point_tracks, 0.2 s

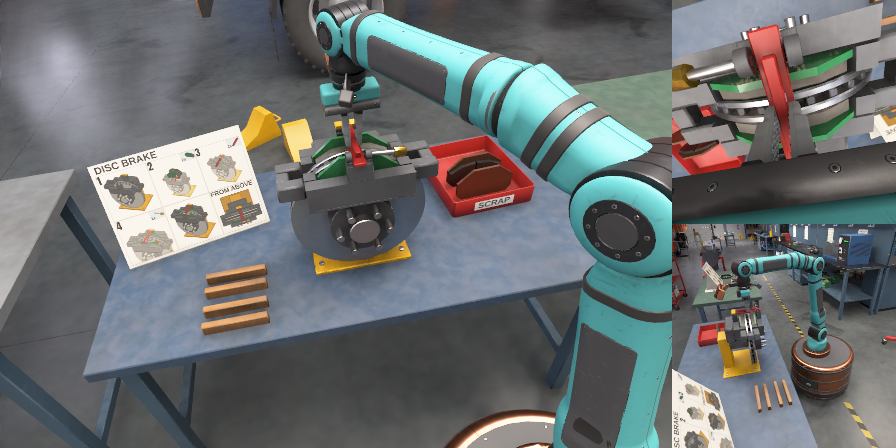R 36 -180 909, 9 74 67, -98 17 -5, 12. Base. Camera 861, -10 -74 -67
0: (348.0, 83.8, 0.829)
1: (359.5, 136.7, 0.910)
2: (344.8, 139.1, 0.908)
base: (0.000, 0.000, 0.000)

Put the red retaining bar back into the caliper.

0: (347.2, 82.3, 0.836)
1: (356.0, 135.3, 0.916)
2: (346.7, 136.8, 0.915)
